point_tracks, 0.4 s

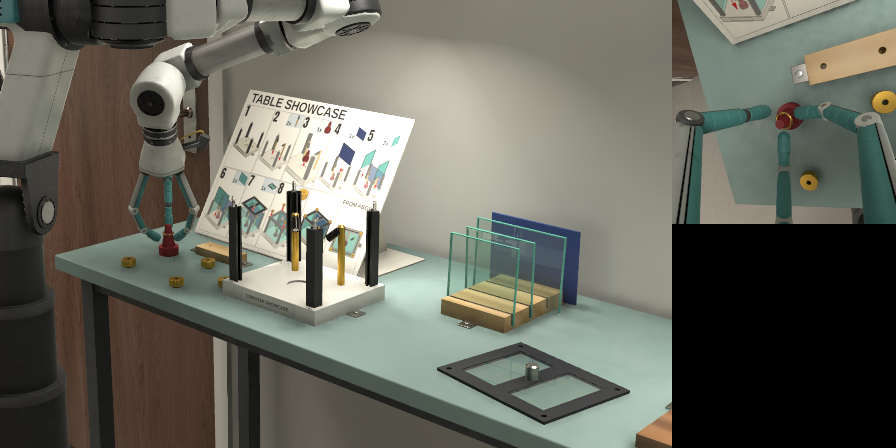R -306 15 2038, -3 81 59, 5 59 -80, 30, tips 0 -24 198, 17 10 198, -18 10 198. Base. Camera 637, 1 -96 -28
0: (162.6, 176.6, 1.967)
1: (167.8, 223.2, 2.058)
2: (165.7, 239.7, 2.018)
3: (0.000, -0.024, 0.198)
4: (0.017, 0.010, 0.198)
5: (-0.018, 0.010, 0.198)
base: (0.000, 0.000, 0.000)

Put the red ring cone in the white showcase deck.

0: (163.3, 182.8, 1.970)
1: (168.6, 227.4, 2.065)
2: (166.1, 247.1, 2.017)
3: (0.000, -0.026, 0.200)
4: (0.022, 0.013, 0.199)
5: (-0.022, 0.013, 0.199)
